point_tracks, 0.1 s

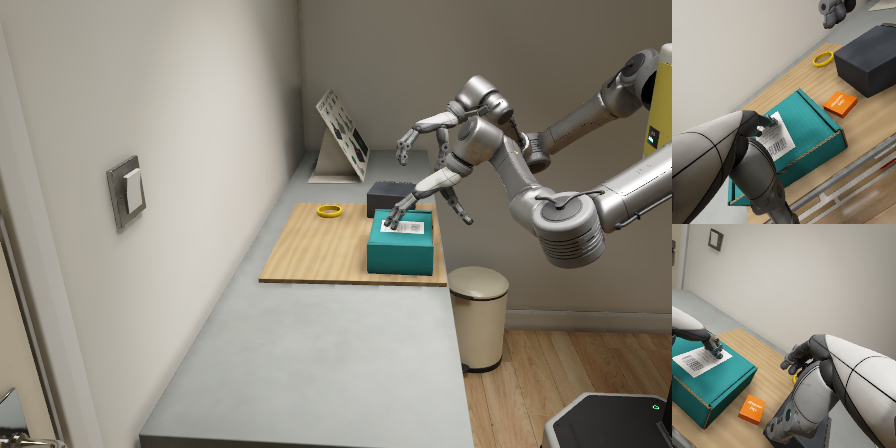R 222 -157 1466, -21 96 19, -98 -19 -12, 77, tips 11 4 133, 25 97 136, 7 97 135, -11 98 132. L 229 0 1332, 12 92 38, 98 -5 -18, 104, tips 6 32 123, 27 -140 119, 6 -158 118, -15 -141 119. Base. Camera 1449, -3 -93 -38
0: (431.3, 116.7, 1.443)
1: (437.8, 166.3, 1.472)
2: (402.3, 158.9, 1.461)
3: (0.011, 0.004, 0.133)
4: (0.025, 0.097, 0.136)
5: (0.007, 0.097, 0.135)
6: (-0.011, 0.098, 0.132)
10: (429.1, 174.8, 1.287)
11: (458.6, 221.6, 1.321)
12: (405.6, 224.4, 1.343)
13: (0.006, 0.032, 0.123)
14: (0.027, -0.140, 0.119)
15: (0.006, -0.158, 0.118)
16: (-0.015, -0.141, 0.119)
base: (0.000, 0.000, 0.000)

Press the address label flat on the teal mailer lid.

0: (430.8, 117.1, 1.444)
1: (437.5, 166.6, 1.473)
2: (401.9, 159.2, 1.461)
4: (0.025, 0.097, 0.135)
5: (0.006, 0.097, 0.135)
6: (-0.011, 0.097, 0.131)
10: (428.6, 171.0, 1.284)
11: (458.7, 217.8, 1.318)
12: (405.6, 221.1, 1.340)
14: (0.027, -0.144, 0.115)
15: (0.005, -0.156, 0.119)
16: (-0.016, -0.141, 0.119)
